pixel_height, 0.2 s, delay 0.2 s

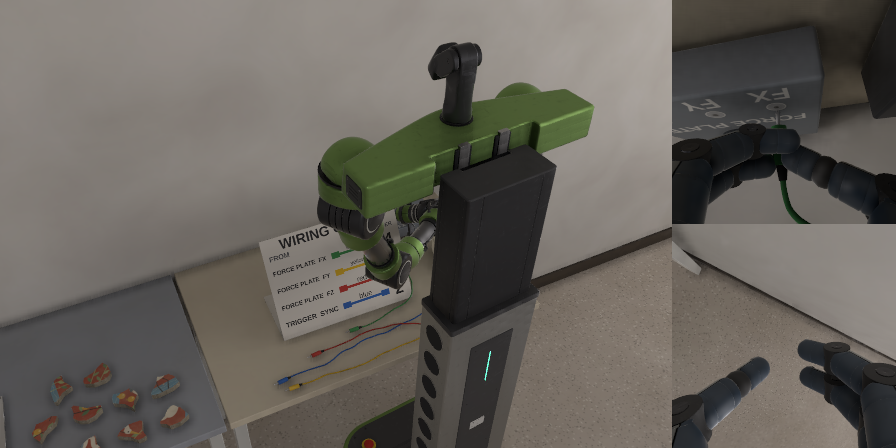R 569 1483 1905, 9 95 30, 53 -30 79, 21, tips 0 -20 146, 12 19 147, -12 19 147. L 166 1414 1710, -21 64 74, -98 -14 -15, 0, tips 0 7 129, 12 1 129, -12 -12 132. Base. Camera 1487, -2 65 76, 100 3 0

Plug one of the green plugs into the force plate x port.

R503192004500500500501t500499500i500500500m500500500 L397215069t500491494i500504497m500512494 B500500500
